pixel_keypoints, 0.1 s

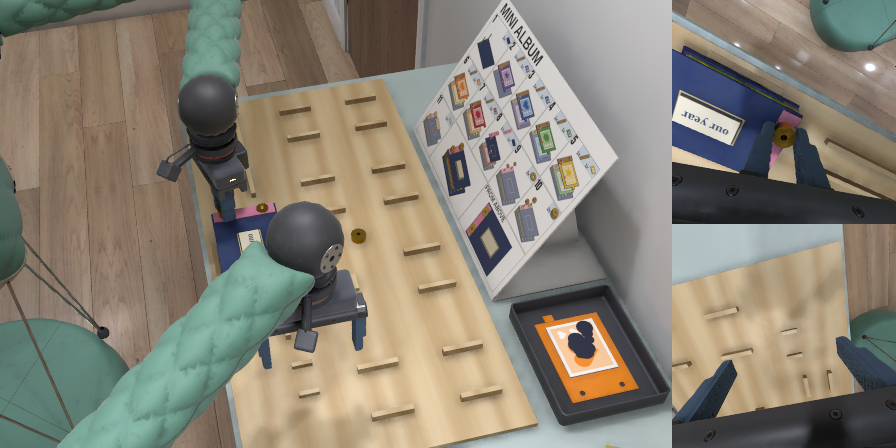R -31 162 1137, 2 69 72, -97 18 -14, 110. L -179 -27 1406, 2 69 72, -48 -63 61, 22. Camera 1065, -2 -69 -72

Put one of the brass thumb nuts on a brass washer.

R472597500 L380391500389468496388481504
